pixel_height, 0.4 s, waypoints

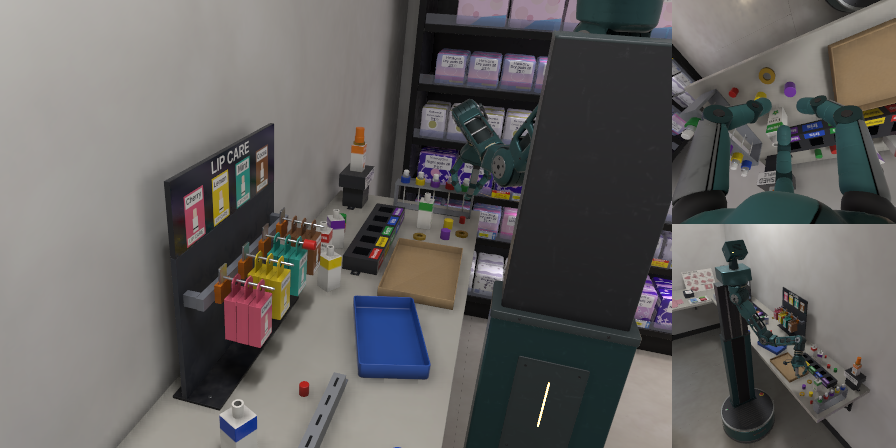R 408 545 1489, -8 99 9, -92 -4 -38, 36, tips 0 -26 152, 23 13 152, -23 13 152. Base. Camera 708, 2 41 91, 100 -5 0

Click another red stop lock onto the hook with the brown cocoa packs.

R466190163500500500499i500500500m500500500 B525500502
